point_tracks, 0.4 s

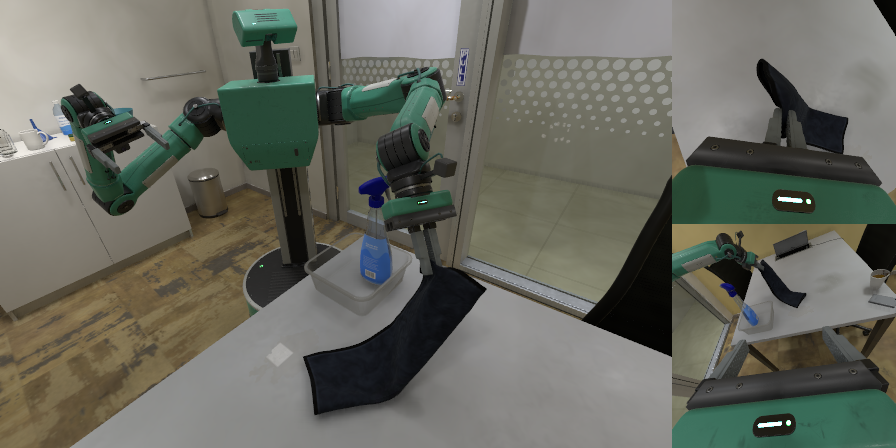R -446 -157 744, 78 58 -22, -59 57 -58, 110. L 160 71 545, 21 97 -11, -96 19 -19, 8. Camera 1322, -6 -86 -51
0: (106.9, 126.9, 0.770)
1: (165.0, 142.1, 0.781)
2: (111.7, 167.6, 0.706)
10: (413.5, 196.7, 0.558)
11: (422.8, 267.5, 0.543)
12: (438.1, 263.9, 0.548)

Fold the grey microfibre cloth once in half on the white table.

0: (106.9, 126.9, 0.770)
1: (165.0, 142.2, 0.781)
2: (111.6, 167.6, 0.706)
10: (437.9, 220.8, 0.596)
11: (447.3, 287.6, 0.581)
12: (461.0, 284.1, 0.587)
